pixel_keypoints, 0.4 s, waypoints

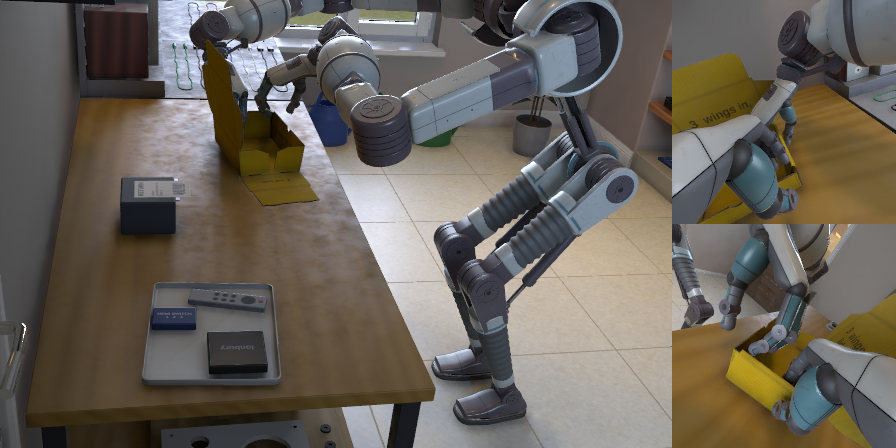R -268 -256 2155, -6 90 43, 47 41 -79, 11, tips 24 43 152, 29 75 154, 6 74 153. L -149 -304 2161, -19 72 67, 94 -6 34, 41, tips 21 -27 153, 30 -88 154, 6 -89 155. Base. Camera 1633, 9 -87 -48

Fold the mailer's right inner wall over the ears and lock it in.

R397286500396351499397355502t497546475i500468485m500488495 L449277504455335504430335503t500500500i499498501m500500500 B500500500
